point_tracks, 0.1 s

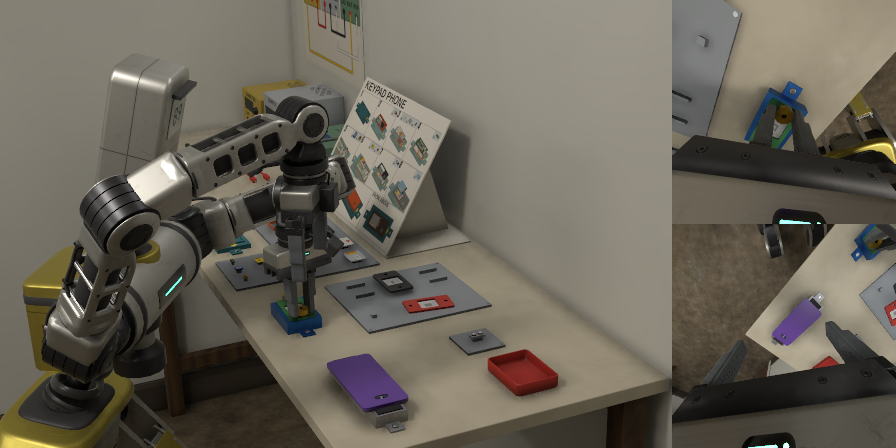R -38 48 1649, 5 93 36, 24 -36 90, 110. L -61 144 1954, 5 93 36, -79 26 -55, 24. Base. Camera 873, -5 -93 -36
0: (304.3, 178.7, 1.606)
1: (297.4, 273.6, 1.591)
2: (320.1, 239.2, 1.708)
10: (295.6, 241.8, 1.911)
11: (289.9, 309.2, 1.942)
12: (310.2, 301.7, 1.966)
base: (0.000, 0.000, 0.000)

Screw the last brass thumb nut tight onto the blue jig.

0: (304.2, 178.8, 1.606)
1: (297.4, 273.7, 1.591)
2: (320.1, 239.3, 1.708)
10: (295.7, 241.8, 1.911)
11: (287.4, 310.0, 1.939)
12: (312.5, 300.9, 1.969)
